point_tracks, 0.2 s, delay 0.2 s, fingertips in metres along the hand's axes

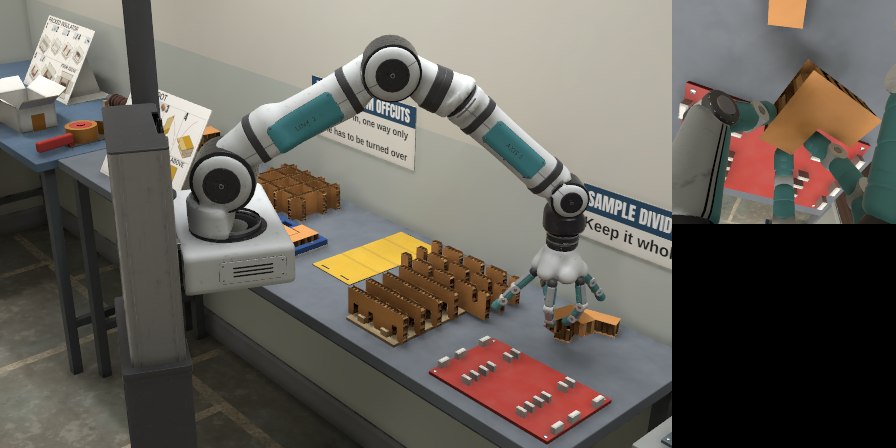R 428 176 1739, 1 91 41, 14 40 -90, 33, tips 0 -24 146, 108 -35 133, 15 20 146, -15 20 147, -108 -35 134. Base. Camera 976, 0 -91 -41
0: (559.3, 258.0, 1.690)
1: (548.9, 306.5, 1.763)
2: (558.9, 319.9, 1.715)
3 thumb: (0.000, -0.024, 0.146)
4 index: (0.108, -0.035, 0.133)
5 middle: (0.015, 0.020, 0.146)
6 ring: (-0.015, 0.020, 0.147)
7 little: (-0.108, -0.035, 0.134)
base: (0.000, 0.000, 0.000)

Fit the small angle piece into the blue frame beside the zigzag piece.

0: (512.1, 236.4, 1.736)
1: (504.7, 286.3, 1.802)
2: (511.3, 295.2, 1.767)
3 thumb: (0.000, -0.022, 0.145)
4 index: (0.107, -0.035, 0.134)
5 middle: (0.014, 0.018, 0.145)
6 ring: (-0.013, 0.019, 0.146)
7 little: (-0.108, -0.035, 0.133)
